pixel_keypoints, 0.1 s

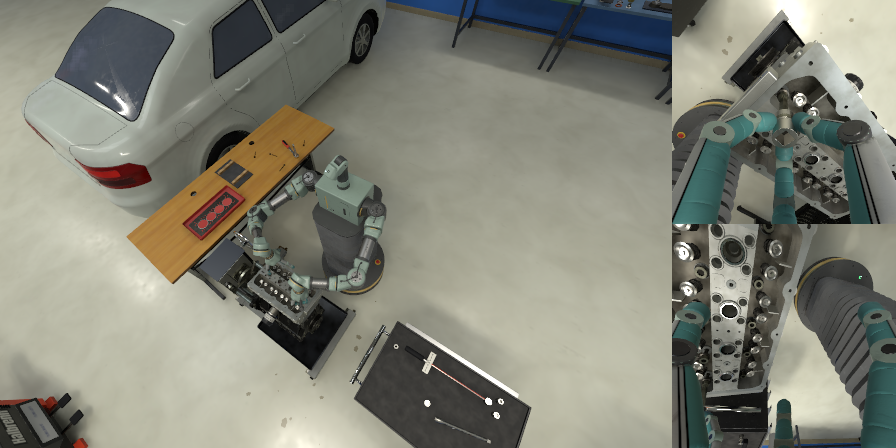R -321 227 1616, 23 43 87, 73 -67 14, 142, tips 0 -82 147, 71 41 147, -71 41 146. L -192 421 1531, -4 61 79, -75 51 -43, 17, tips 0 17 146, 15 -8 146, -14 -8 145. Base. Camera 2515, -9 -49 -87

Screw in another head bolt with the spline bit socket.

R435547500433571500454543500i499500500m500500500 L463599500462614503466612498t500483491i479513486m520513487 B500500500
